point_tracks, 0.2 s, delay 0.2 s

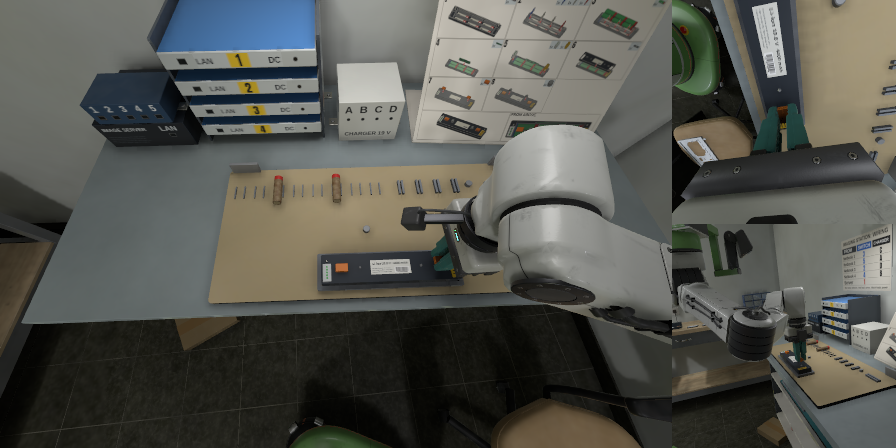R 181 58 419, 0 42 91, -7 -90 42, 14. Base. Head 18 65. Camera 472, 0 -42 -91
0: (480.2, 229.1, 0.310)
1: (444.8, 267.3, 0.412)
2: (439.8, 248.2, 0.426)
base: (0.000, 0.000, 0.000)
head: (0.317, 1.134)

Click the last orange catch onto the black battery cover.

0: (479.3, 233.4, 0.321)
1: (444.1, 265.9, 0.425)
2: (441.5, 254.6, 0.434)
